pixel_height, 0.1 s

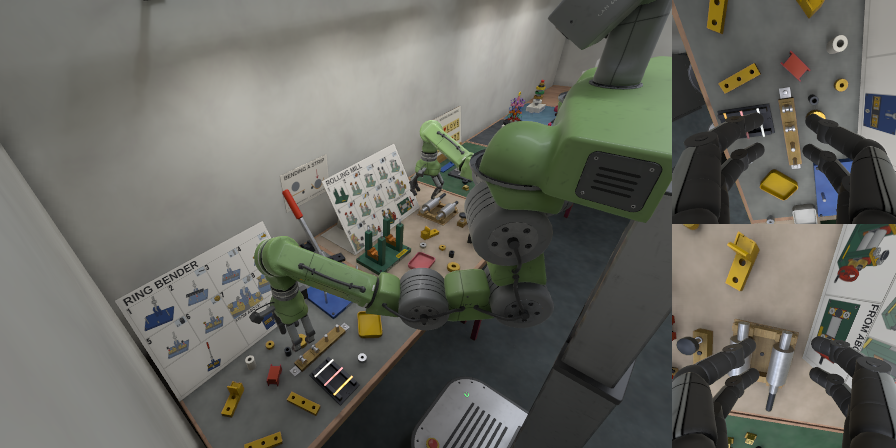R 316 718 1201, 0 100 0, -86 0 51, 56, tips 18 -36 146, 18 36 147, -18 36 146, -18 -36 147. L -150 696 525, 0 100 0, -57 0 82, 43, tips 18 29 147, 18 -29 147, -18 -29 147, -18 29 147. Base. Camera 841, -4 58 82, 100 7 0

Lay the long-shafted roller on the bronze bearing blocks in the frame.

R429191105500517500499t500500500i500500500m500500500r500500500 L294333145500500500501t500500500i500499500m500499500r500501500 B500500500
